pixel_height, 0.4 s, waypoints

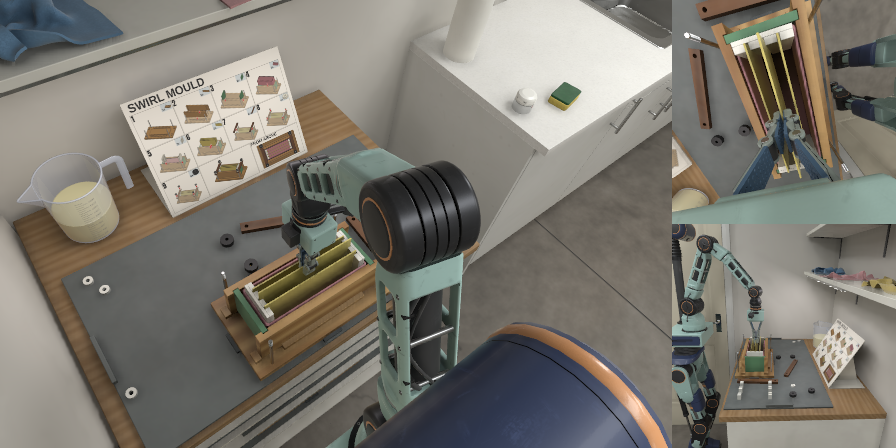R 7 888 519, 0 100 1, 60 0 -80, 2. Base. Camera 1052, 6 82 57, 100 -8 0

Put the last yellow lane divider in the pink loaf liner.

R306268145500500500498 B500500500
